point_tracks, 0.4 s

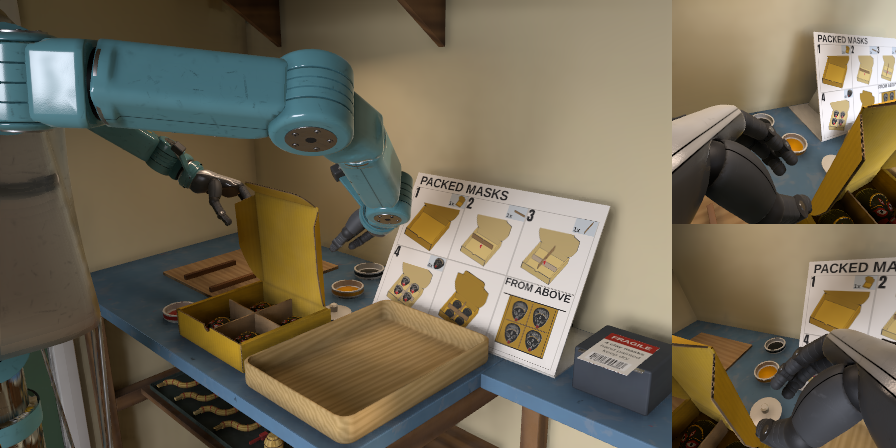R 15 33 1160, -60 53 59, 60 -19 78, 32, tips 15 23 124, 24 70 125, 7 71 125. L -210 -12 1401, 37 81 -44, -85 11 -52, 32, tips 15 -24 124, 24 -70 126, 6 -70 125. Base. Camera 571, -3 -96 -29
0: (387.6, 204.5, 1.089)
1: (334.7, 245.0, 1.140)
2: (351.8, 238.9, 1.180)
3: (0.015, 0.023, 0.124)
4: (0.024, 0.070, 0.125)
5: (0.007, 0.071, 0.125)
10: (220.3, 173.7, 1.454)
11: (225.6, 218.8, 1.387)
12: (248.0, 216.3, 1.414)
13: (0.015, -0.024, 0.124)
14: (0.024, -0.070, 0.126)
15: (0.006, -0.070, 0.125)
base: (0.000, 0.000, 0.000)

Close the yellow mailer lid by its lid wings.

0: (395.9, 199.4, 1.125)
1: (339.1, 240.9, 1.145)
2: (351.1, 239.3, 1.192)
3: (0.016, 0.023, 0.124)
4: (0.024, 0.069, 0.125)
10: (238.7, 172.9, 1.468)
11: (229.5, 215.8, 1.394)
12: (252.9, 218.6, 1.414)
13: (0.015, -0.023, 0.124)
14: (0.024, -0.070, 0.125)
